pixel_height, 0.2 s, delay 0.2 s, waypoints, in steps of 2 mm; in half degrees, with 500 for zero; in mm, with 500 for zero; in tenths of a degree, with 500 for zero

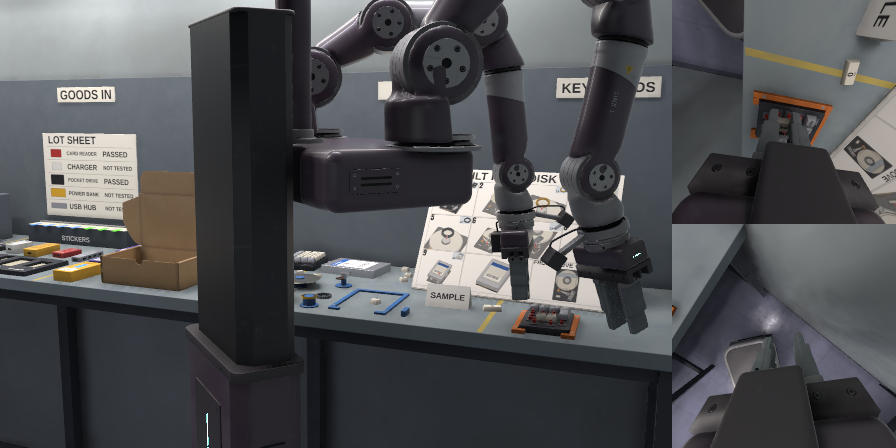R 421 297 998, 31 95 5, 43 -10 -90, 28. L 345 328 1294, 10 99 0, 35 -4 94, 17. Base. Camera 1245, 0 15 99, 100 0 0

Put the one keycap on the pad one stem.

R625319474500500500500 L528301449500504512496 B500500500
